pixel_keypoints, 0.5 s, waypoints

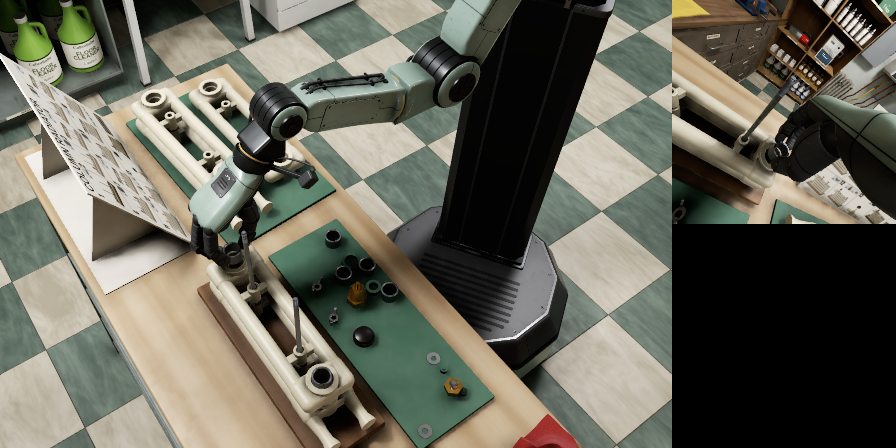R -176 40 1208, 0 61 79, -82 45 -35, 23, tips 19 35 149, 31 77 150, 8 76 150, -14 52 68. Base. Camera 1126, 0 -61 -79

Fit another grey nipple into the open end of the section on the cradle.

R388473507403533505390544509t502518494i499490497m500491497r500500500 B500500500
